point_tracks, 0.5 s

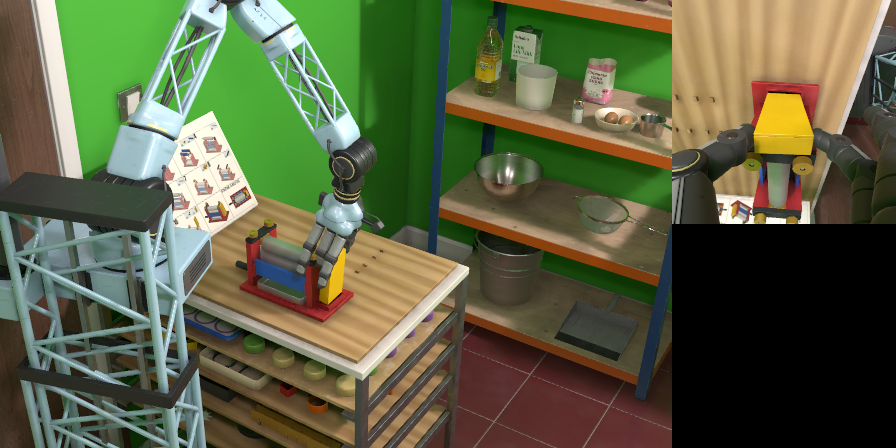R -2 72 2176, -14 76 63, -56 47 -68, 56, tips 0 -41 175, 30 95 176, 0 38 177, -30 95 176. Base. Camera 1347, 0 -86 -51
0: (341.5, 214.4, 2.101)
1: (343.2, 245.9, 2.202)
2: (325.1, 261.5, 2.150)
3: (0.000, -0.041, 0.175)
4: (0.030, 0.095, 0.176)
5: (0.000, 0.038, 0.177)
6: (-0.030, 0.095, 0.176)
base: (0.000, 0.000, 0.000)

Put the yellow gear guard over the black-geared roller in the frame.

0: (339.7, 214.7, 2.104)
1: (340.8, 248.8, 2.198)
2: (326.3, 261.2, 2.156)
3: (0.000, -0.021, 0.170)
5: (0.000, 0.009, 0.169)
6: (-0.030, 0.096, 0.176)
